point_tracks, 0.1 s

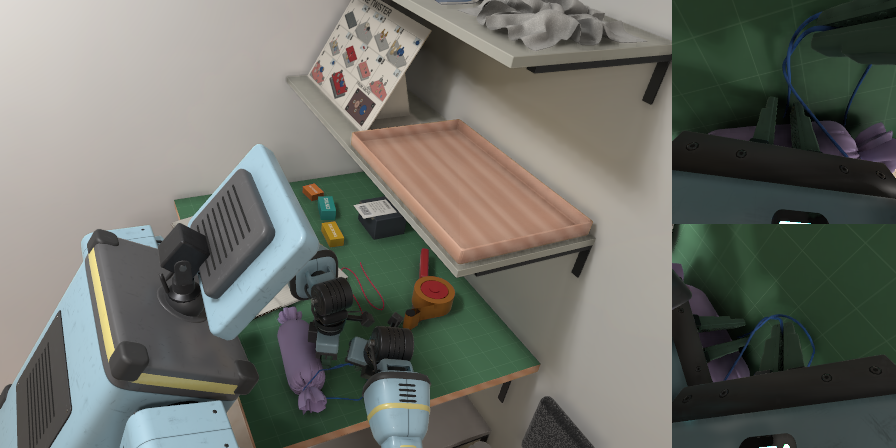R 58 324 1281, -25 42 87, 94 34 10, 2. L -23 322 1308, -7 81 58, -7 57 -82, 18. Base. Camera 1861, 7 -81 -58
0: (376.7, 353.8, 1.176)
1: (355.7, 363.7, 1.279)
2: (364.9, 366.8, 1.282)
10: (328.4, 324.8, 1.239)
11: (324.6, 367.9, 1.293)
12: (326.0, 355.3, 1.324)
base: (0.000, 0.000, 0.000)

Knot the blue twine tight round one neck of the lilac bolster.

0: (376.7, 353.8, 1.176)
1: (355.5, 363.6, 1.279)
2: (365.2, 366.9, 1.282)
10: (328.1, 327.7, 1.244)
11: (324.3, 370.5, 1.298)
12: (325.7, 357.8, 1.329)
